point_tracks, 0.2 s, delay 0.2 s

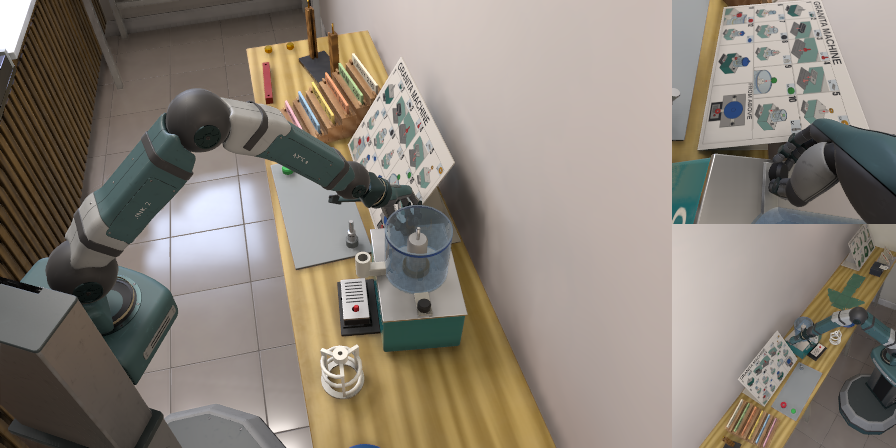R 163 2 1346, 37 78 51, 59 -62 52, 18, tips 12 30 124, 23 62 125, 5 63 124. Base. Camera 1954, -6 -67 -74
0: (389.4, 181.2, 1.285)
1: (401.9, 229.3, 1.336)
2: (410.8, 218.9, 1.356)
3: (0.012, 0.030, 0.124)
4: (0.023, 0.062, 0.125)
5: (0.005, 0.063, 0.124)
base: (0.000, 0.000, 0.000)

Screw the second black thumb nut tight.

0: (391.0, 181.5, 1.282)
1: (404.2, 227.6, 1.338)
2: (409.7, 221.5, 1.349)
3: (0.019, 0.064, 0.108)
4: (0.021, 0.044, 0.118)
5: (0.005, 0.046, 0.118)
